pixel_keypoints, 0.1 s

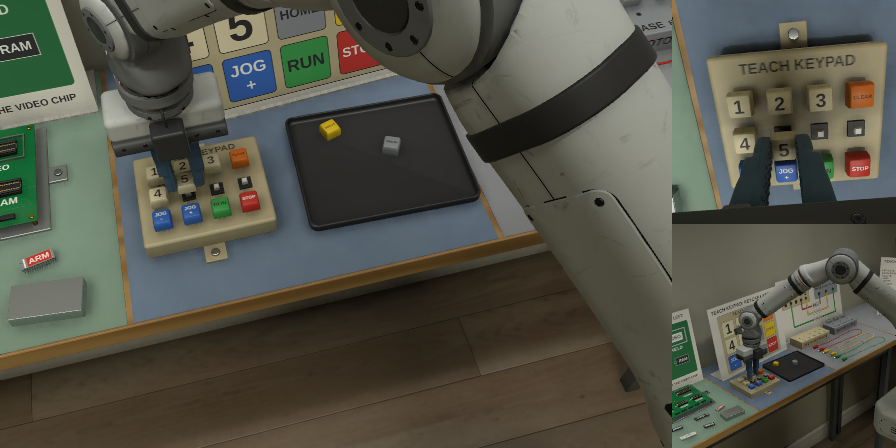R -165 -52 801, 2 57 82, 97 -22 13, 19. Camera 685, -2 -57 -82

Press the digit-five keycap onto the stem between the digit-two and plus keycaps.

R328322514341439514358434510
